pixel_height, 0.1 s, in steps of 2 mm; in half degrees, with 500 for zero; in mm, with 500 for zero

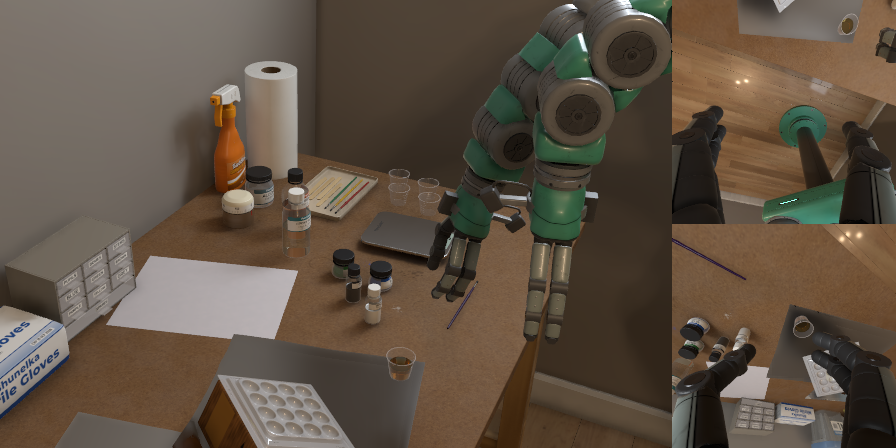R 170 703 1069, -31 95 -4, 11 -1 -99, 62, tips 0 -40 145, 12 39 147, -12 39 147. L 252 564 828, 0 100 0, 19 0 98, 126, tips 0 75 145, 12 -74 147, -12 -74 147. Camera 1604, 1 50 87, 100 -2 0

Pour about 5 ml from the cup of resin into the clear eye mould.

R427305432500495506503t500499500i500502500m500502500 L541290520500500500500
